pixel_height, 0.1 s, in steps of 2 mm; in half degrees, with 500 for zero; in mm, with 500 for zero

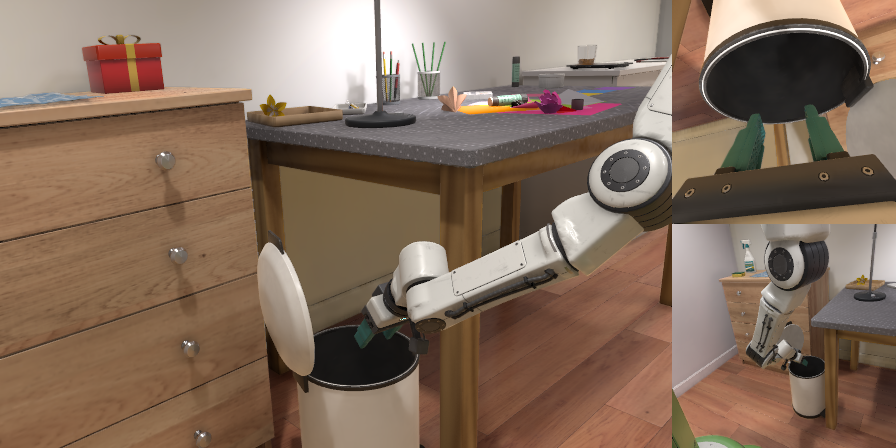R 47 509 981, -34 77 54, -85 0 -53, 49. Camera 919, -1 28 96, 100 5 0

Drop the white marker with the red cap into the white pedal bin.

R377317224500500500500
